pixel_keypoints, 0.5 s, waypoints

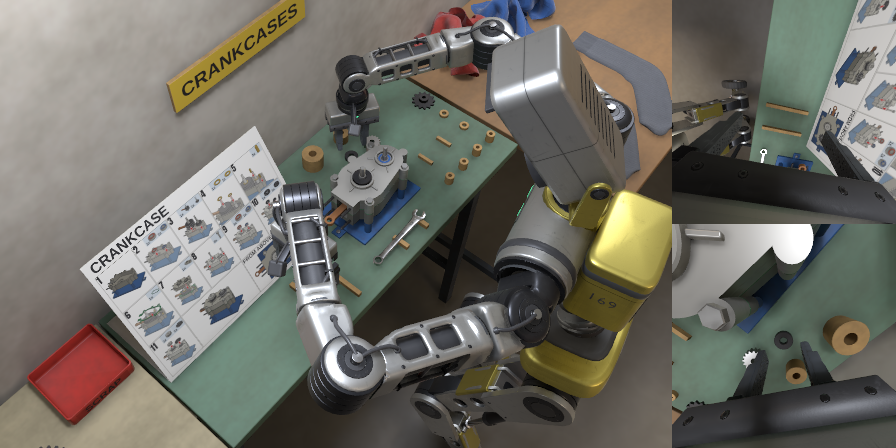R 35 -188 1604, 0 56 83, -96 22 -15, 46. L -53 83 1259, 0 56 83, -75 -54 37, 110. Base. Camera 1282, 0 -56 -83

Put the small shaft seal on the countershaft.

R515331511527378512502391509 L467513500 B500500500
